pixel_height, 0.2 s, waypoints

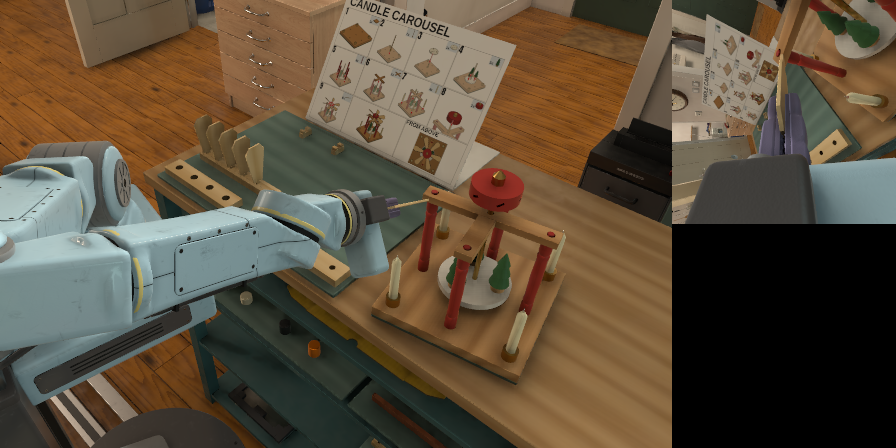R 77 486 599, 66 36 65, 24 72 -65, 2. Base. Camera 710, 1 65 76, 100 -1 0

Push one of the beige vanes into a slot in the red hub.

R397212225514510495498
